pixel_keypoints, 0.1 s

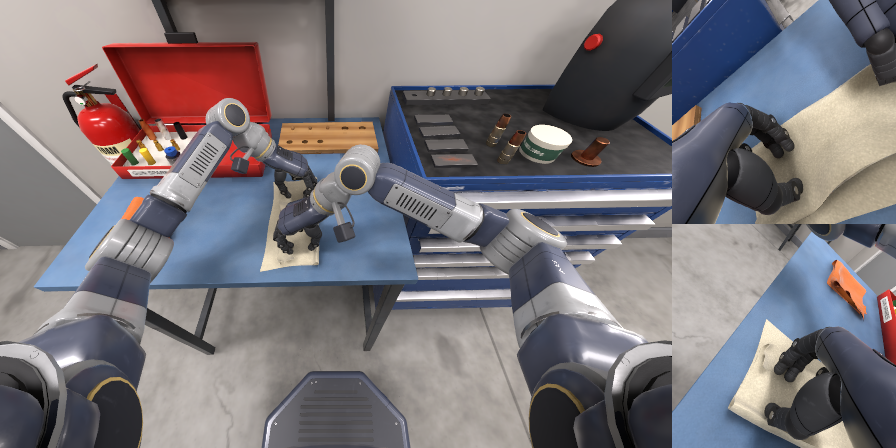R -80 51 560, -2 61 79, -100 3 -4, 32, tips 15 24 124, 23 71 125, 6 70 125, -10 40 66, -21 39 60. L -105 -81 663, 0 61 79, -100 7 -5, 30, tips 15 -25 124, 23 -70 125, 6 -70 125, -10 -40 66, -22 -39 60. Base. Head 0 52. Camera 1339, 0 -61 -79

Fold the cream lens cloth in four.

R456482503476532503449534502t500491500i500507500m500503500r500499500l500500500 L452399503447455502470453503t501510500i500496500m500496500r499500500l500500500 B500500500
